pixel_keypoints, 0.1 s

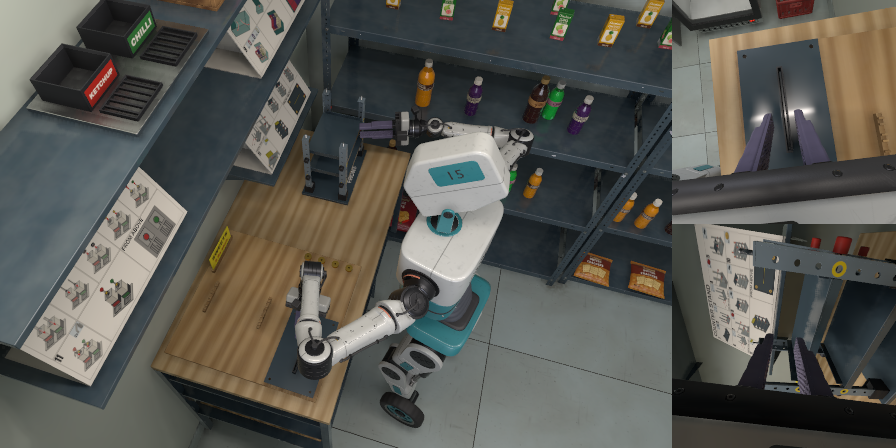R 98 -341 1973, -100 3 9, 9 57 82, 32. L -101 355 1723, -12 83 54, -95 -25 17, 32. Base. Camera 1727, -1 -55 -83

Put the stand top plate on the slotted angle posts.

R559357500 L471622500460661500475668500 B500500500
